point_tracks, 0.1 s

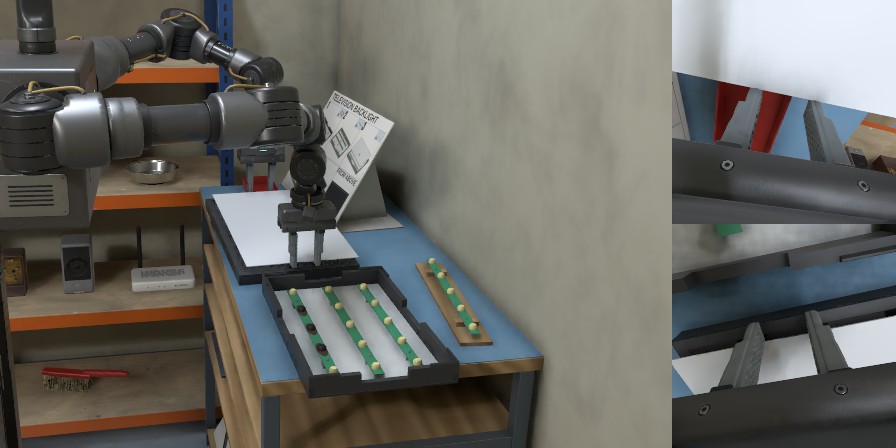R -63 74 1776, -4 93 36, -95 7 -29, 40. L -189 -92 2153, -6 91 41, -95 7 -29, 40. Camera 1519, 3 -94 -33
0: (306.1, 204.3, 1.732)
1: (318.3, 257.7, 1.785)
2: (290.4, 260.1, 1.767)
10: (260.4, 140.8, 2.104)
11: (247.5, 187.1, 2.144)
12: (271.0, 185.7, 2.162)

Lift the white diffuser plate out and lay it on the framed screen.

0: (305.2, 204.8, 1.737)
1: (317.1, 257.4, 1.792)
2: (289.3, 259.8, 1.775)
10: (261.3, 142.0, 2.101)
11: (248.7, 188.8, 2.139)
12: (272.1, 187.4, 2.156)
